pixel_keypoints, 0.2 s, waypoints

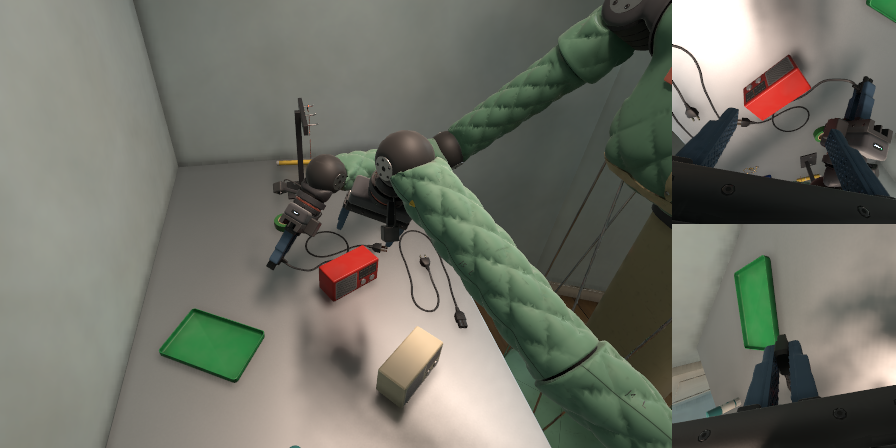R -128 72 915, -51 86 3, 16 6 99, 11. L 57 13 798, -22 52 83, -94 -33 -4, 88. Camera 743, 0 -78 -63

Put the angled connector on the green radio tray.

R451494461422568474425567462 L561446464508487462562510479
